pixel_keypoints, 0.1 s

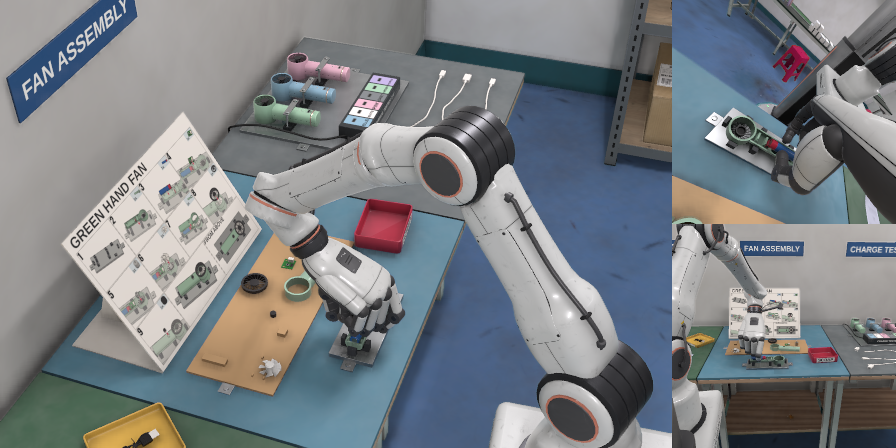R 44 180 1627, 2 78 62, 93 21 -30, 7, tips 25 47 154, 25 86 157, 9 64 89, -14 61 80, -32 59 72. Base. Camera 2018, -2 -77 -64

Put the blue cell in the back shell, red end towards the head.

R524569496518645495530650496t500502500i500499500m500498511r500498508l501497508 B500500500
